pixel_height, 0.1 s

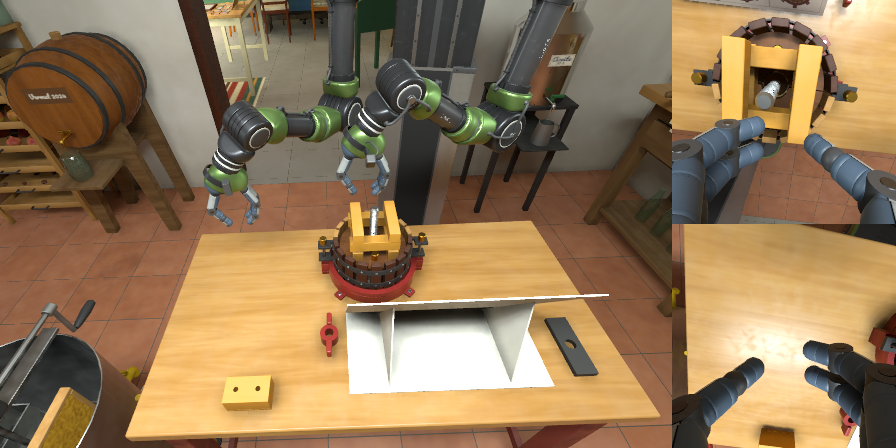R -251 529 593, 0 100 0, 95 0 30, 32, tips 0 -25 146, 12 24 146, -12 24 147. L 48 468 618, 4 100 -2, -100 4 -4, 32, tips 0 25 146, 12 -24 146, -12 -24 146. Base. Camera 730, -2 68 73, 100 3 0

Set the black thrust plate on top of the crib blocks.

R238217201500500500499t500500500i500500500m500500500 L389188281501500500501t500500500i500501500m500501500 B500500500
